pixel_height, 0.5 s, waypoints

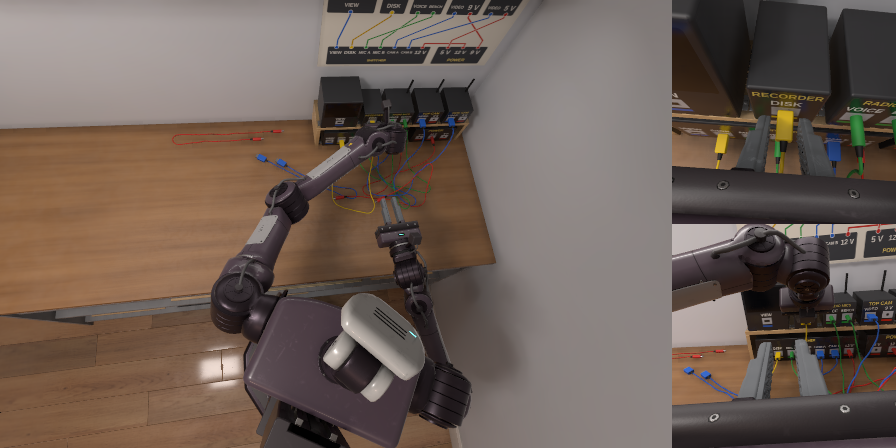R 260 890 375, -19 9 98, 98 0 19, 20. L 252 987 694, -9 70 71, 99 0 12, 25. Base. Camera 1149, 12 94 32, 99 -12 0

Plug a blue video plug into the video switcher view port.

R388202260500500500500 L372137203500500500504 B500500500
